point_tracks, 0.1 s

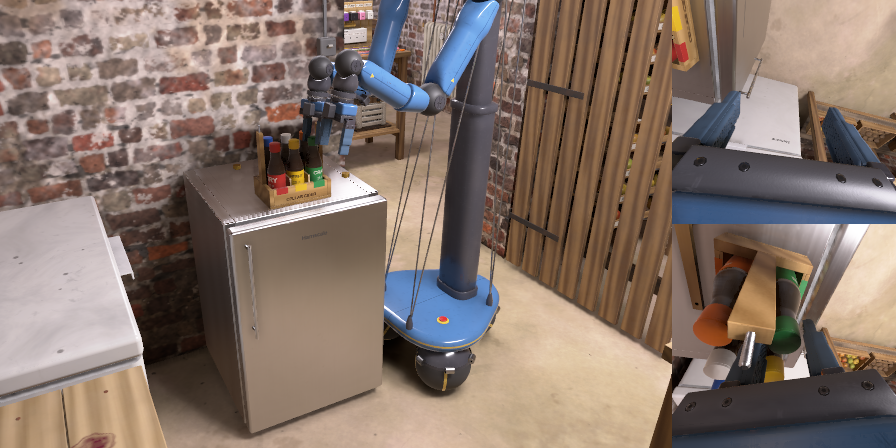R -75 -274 1877, -12 95 28, 79 26 -56, 43. L -7 -219 1617, -18 93 32, 52 37 -77, 94. Base. Camera 1626, -1 -90 -44
0: (315.8, 100.4, 1.844)
1: (304.3, 136.3, 1.895)
2: (319.1, 139.8, 1.860)
10: (340.5, 101.4, 1.578)
11: (343.5, 150.0, 1.573)
12: (322.1, 139.1, 1.661)
base: (0.000, 0.000, 0.000)

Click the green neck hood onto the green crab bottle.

0: (315.6, 100.2, 1.843)
1: (303.6, 136.0, 1.896)
2: (319.6, 139.7, 1.858)
10: (340.3, 101.7, 1.578)
11: (343.3, 150.3, 1.573)
12: (321.9, 139.3, 1.661)
